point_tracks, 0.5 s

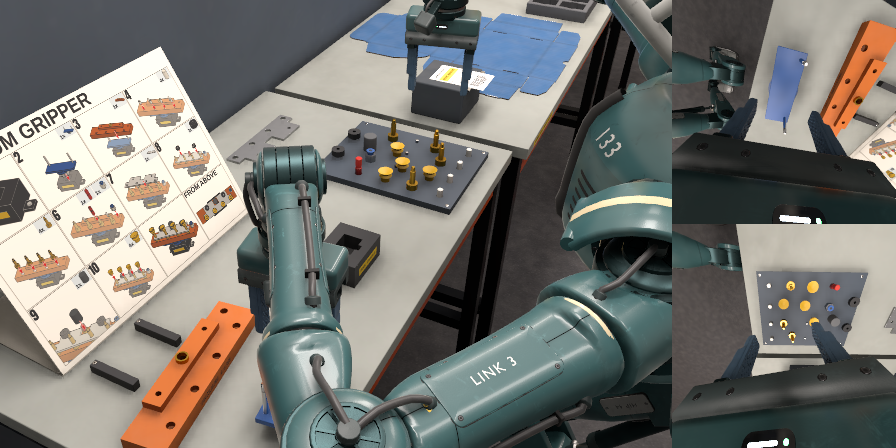R 167 -229 1169, 0 80 60, -97 -14 19, 74. L -47 121 822, -1 80 60, -94 -21 26, 72. Base. Camera 699, 0 -80 -60
0: (443.3, 11.5, 1.097)
1: (465.9, 86.1, 1.160)
2: (408.5, 80.2, 1.178)
10: (291.4, 247.3, 0.750)
11: (257.9, 318.6, 0.834)
12: (332.1, 338.2, 0.810)
base: (0.000, 0.000, 0.000)

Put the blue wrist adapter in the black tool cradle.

0: (443.3, 17.3, 1.110)
1: (464.2, 93.7, 1.165)
2: (410.7, 82.2, 1.200)
10: (291.2, 247.1, 0.750)
11: (257.8, 318.4, 0.834)
12: (331.9, 338.0, 0.810)
